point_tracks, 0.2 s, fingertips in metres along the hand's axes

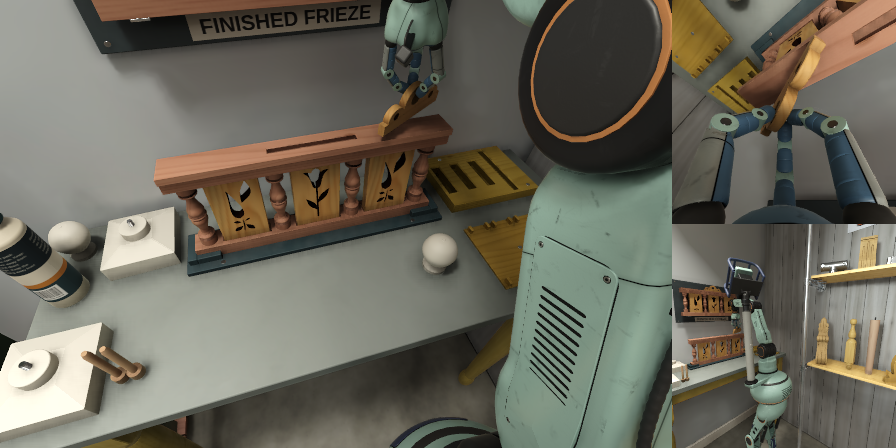R 134 -247 561, 15 47 87, -67 -60 43, 11, tips 0 -20 147, 10 6 145, -8 6 147. Base. Head -17 49. Camera 560, 0 -66 -75
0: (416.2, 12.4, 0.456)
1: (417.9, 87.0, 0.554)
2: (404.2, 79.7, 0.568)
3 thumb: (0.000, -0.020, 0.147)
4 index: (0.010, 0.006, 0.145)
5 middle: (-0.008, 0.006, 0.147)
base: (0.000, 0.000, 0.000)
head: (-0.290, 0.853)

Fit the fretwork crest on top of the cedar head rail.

0: (380.7, 15.7, 0.446)
1: (387.0, 90.8, 0.545)
2: (379.6, 85.4, 0.554)
3 thumb: (0.000, -0.015, 0.145)
4 index: (0.009, 0.005, 0.145)
5 middle: (-0.003, -0.001, 0.144)
